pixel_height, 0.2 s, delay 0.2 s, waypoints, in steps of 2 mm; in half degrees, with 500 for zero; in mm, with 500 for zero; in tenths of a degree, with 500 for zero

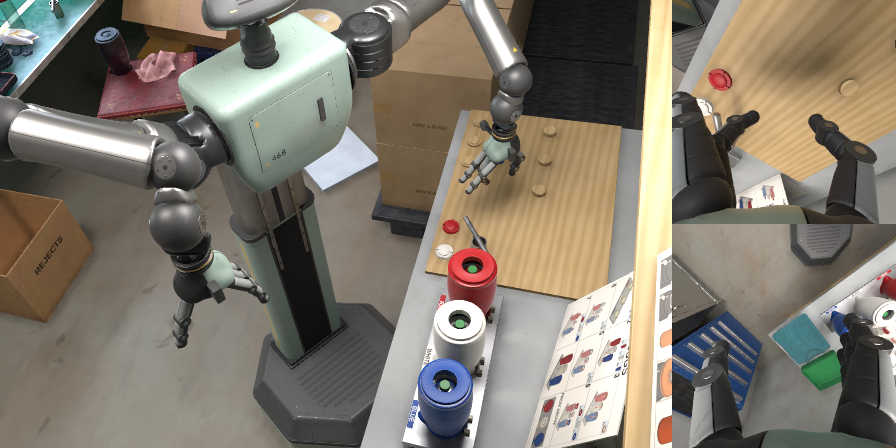R -311 932 608, -1 100 1, 78 0 62, 126, tips 0 -75 145, 23 74 147, 0 74 147, -23 74 147. L 270 1361 1262, -1 100 0, 94 1 35, 57, tips 0 39 145, 23 -98 133, 0 -37 146, -23 -103 129. Base. Camera 2300, -10 76 64, 99 12 0

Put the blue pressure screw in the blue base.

R218312684499500499500i500500500m500500500r500500500 L498157447500452499501t500500500i500496496m500500500r500500500 B500500500
